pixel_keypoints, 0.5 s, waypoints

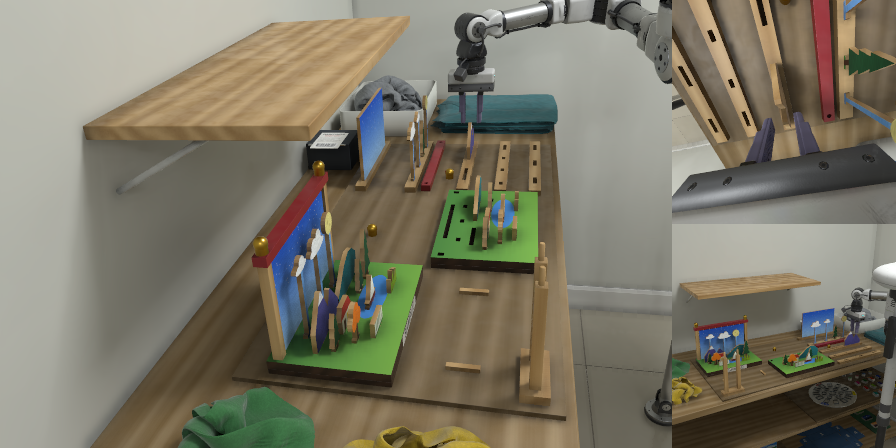R 346 -273 1615, 9 89 45, -96 -4 28, 28. Base. Camera 635, -9 -89 -45

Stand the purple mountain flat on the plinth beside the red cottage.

R633286508641355508626354507
